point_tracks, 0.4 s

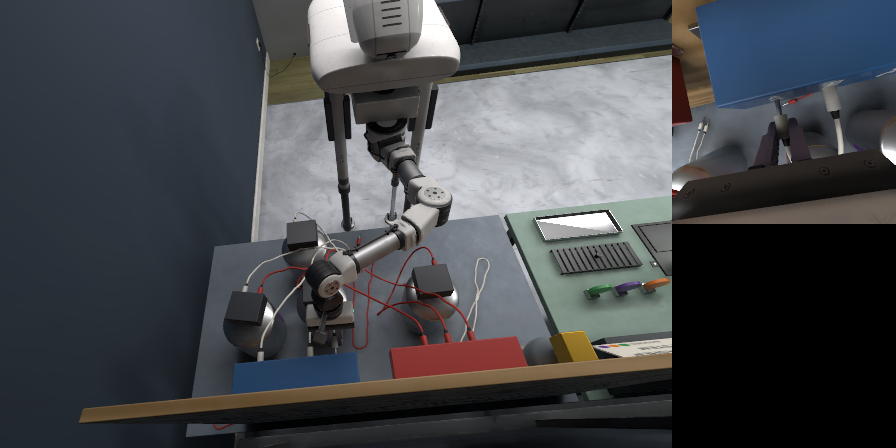R -3 300 812, 10 81 57, -99 10 4, 15. Base. Camera 1910, -9 -53 -84
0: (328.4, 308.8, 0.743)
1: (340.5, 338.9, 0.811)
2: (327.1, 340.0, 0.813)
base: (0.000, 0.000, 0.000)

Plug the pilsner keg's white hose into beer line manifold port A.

0: (329.2, 319.6, 0.730)
1: (338.6, 349.5, 0.798)
2: (330.6, 350.2, 0.799)
